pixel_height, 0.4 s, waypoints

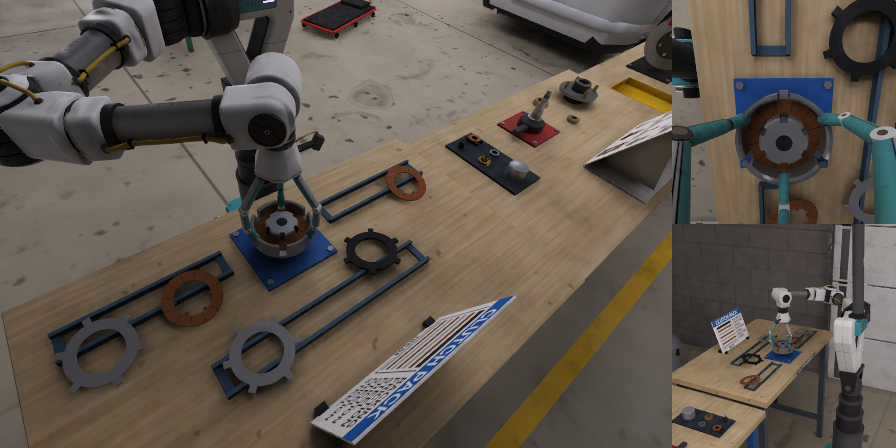R -67 551 466, 0 100 0, 13 0 -99, 103, tips 0 -58 199, 50 29 200, -50 29 199. Base. Camera 621, 6 76 65, 100 -8 0

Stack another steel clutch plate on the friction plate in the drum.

R276231116500506500521t500489500i509505500m491505500 B500500500
